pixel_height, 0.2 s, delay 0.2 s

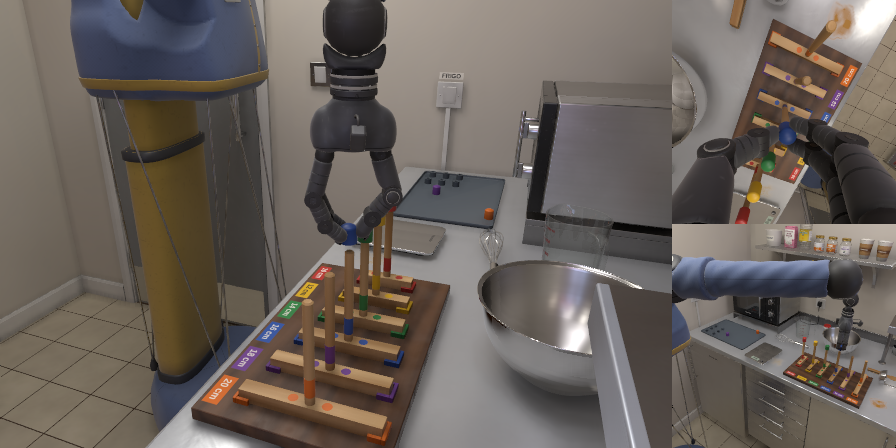R 22 266 649, 0 100 1, -100 0 2, 9, tips 0 -16 175, 15 16 178, -15 16 177. Base. Camera 498, 0 38 93, 100 0 0

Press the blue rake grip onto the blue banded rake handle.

R351235215499500501491t500529484i500475488m500477489 B500500500
